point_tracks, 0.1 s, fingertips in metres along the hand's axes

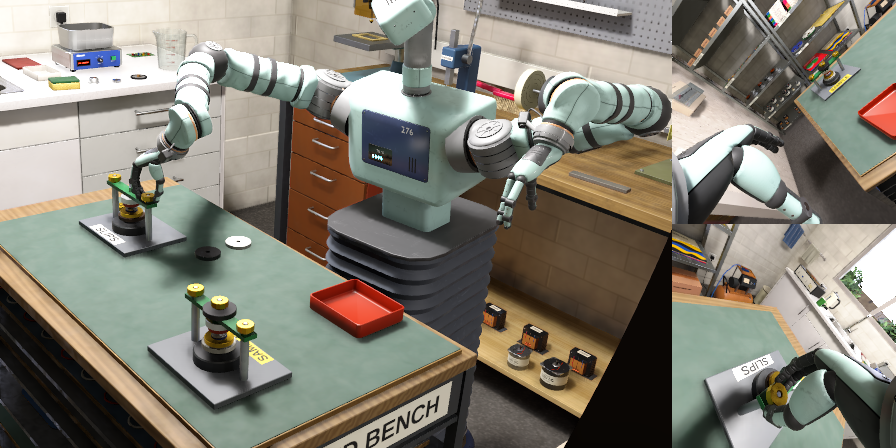R -387 -60 1679, -8 91 40, -88 -25 41, 27, tips 13 20 104, 20 60 105, 5 59 106. L 297 -19 1325, -7 92 40, 64 -26 72, 81, tips 13 10 103, 18 -89 104, 3 -90 105. Camera 767, 7 -92 -40
0: (146.6, 138.5, 1.632)
1: (156.4, 196.8, 1.670)
2: (138.7, 191.4, 1.689)
3 thumb: (0.013, 0.020, 0.104)
4 index: (0.020, 0.060, 0.105)
5 middle: (0.005, 0.059, 0.106)
10: (529.5, 141.0, 1.278)
11: (531.7, 203.7, 1.361)
12: (501.9, 219.2, 1.289)
13 thumb: (0.013, 0.010, 0.103)
14 index: (0.018, -0.089, 0.104)
15 middle: (0.003, -0.090, 0.105)

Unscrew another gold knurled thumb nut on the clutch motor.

0: (146.2, 138.2, 1.632)
1: (156.0, 195.8, 1.673)
2: (139.3, 191.6, 1.687)
3 thumb: (0.012, 0.022, 0.104)
4 index: (0.020, 0.056, 0.105)
5 middle: (0.005, 0.056, 0.105)
10: (529.2, 140.6, 1.278)
11: (531.5, 203.4, 1.362)
12: (501.7, 218.9, 1.289)
